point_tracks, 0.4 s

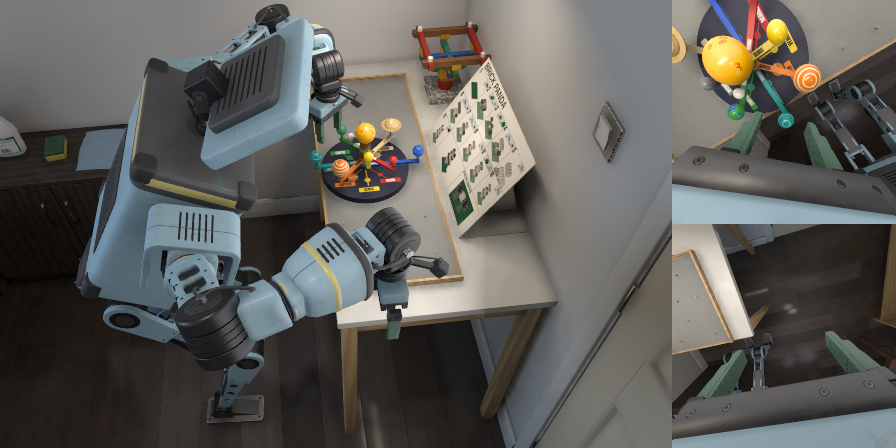R 96 151 1138, 3 63 77, 11 77 -63, 110. L -18 -247 1637, 2 64 77, -63 61 -49, 60. Base. Camera 1299, -3 -63 -77
0: (389.2, 266.9, 1.045)
1: (381.0, 275.3, 1.179)
2: (392.2, 334.9, 1.097)
10: (326.7, 94.9, 1.545)
11: (318.7, 138.9, 1.618)
12: (337.6, 122.9, 1.656)
base: (0.000, 0.000, 0.000)

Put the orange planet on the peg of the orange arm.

0: (389.0, 266.6, 1.045)
1: (380.9, 275.2, 1.179)
2: (392.1, 334.7, 1.097)
10: (308.2, 66.4, 1.592)
11: (301.2, 110.3, 1.666)
12: (319.9, 95.4, 1.704)
